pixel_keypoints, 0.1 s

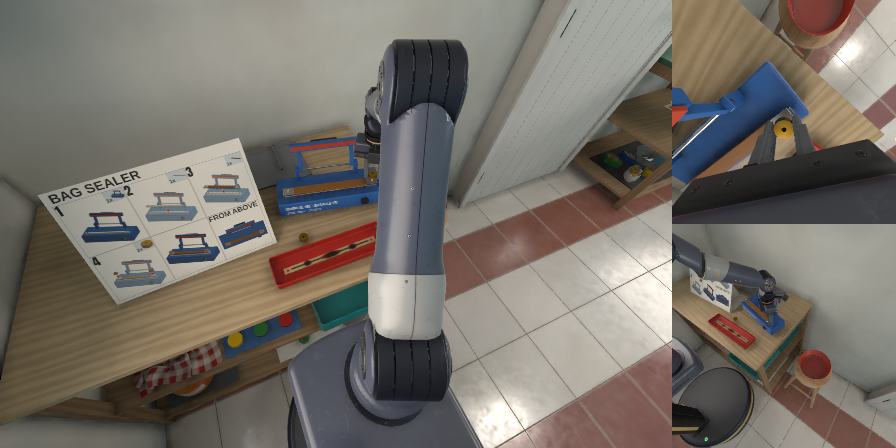R 107 -148 862, 0 58 82, 98 17 -13, 25. Base. Head -22 54. Camera 724, 0 -58 -81

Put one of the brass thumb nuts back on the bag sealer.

R540375504532424501539425505 B500500500
